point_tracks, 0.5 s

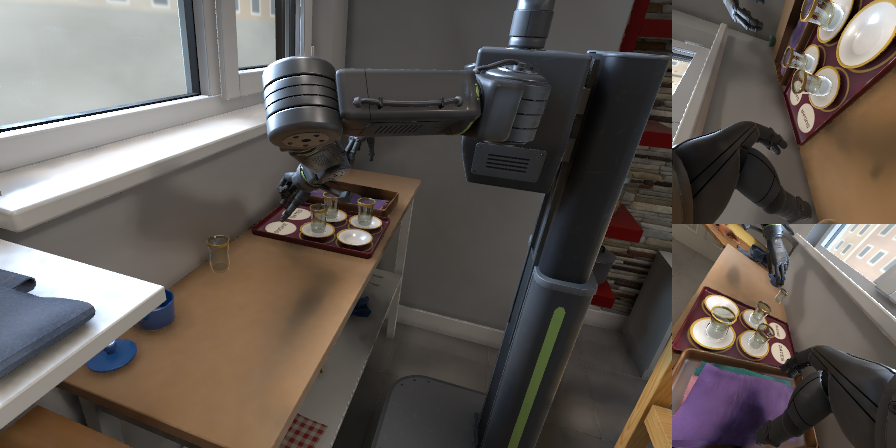R 79 -203 1284, -5 90 43, -82 21 -54, 70, tips 13 -2 105, 20 80 106, 6 81 105, -8 34 55, -18 33 50. L -118 -32 941, -61 74 30, 8 43 -90, 67, tips 12 1 104, 20 -79 105, 5 -79 105, -8 -34 55, -18 -33 50. Base. Camera 514, 5 -90 -43
0: (363.0, 120.2, 1.233)
1: (370.8, 156.9, 1.308)
2: (348.6, 160.4, 1.260)
3: (0.013, -0.002, 0.105)
4: (0.020, 0.080, 0.106)
5: (0.006, 0.081, 0.105)
6: (-0.008, 0.034, 0.055)
7: (-0.018, 0.033, 0.050)
10: (314.7, 169.1, 0.905)
11: (283.3, 217.3, 0.901)
12: (284.4, 202.1, 0.980)
13: (0.012, 0.001, 0.104)
14: (0.020, -0.079, 0.105)
15: (0.005, -0.079, 0.105)
16: (-0.008, -0.034, 0.055)
17: (-0.018, -0.033, 0.050)
base: (0.000, 0.000, 0.000)

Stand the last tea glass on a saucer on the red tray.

0: (363.0, 120.2, 1.233)
1: (370.8, 157.0, 1.308)
2: (348.6, 160.4, 1.260)
5: (0.006, 0.080, 0.105)
10: (275.9, 179.8, 0.875)
11: (243.2, 229.7, 0.871)
12: (247.5, 213.0, 0.950)
16: (-0.008, -0.034, 0.056)
17: (-0.017, -0.033, 0.049)
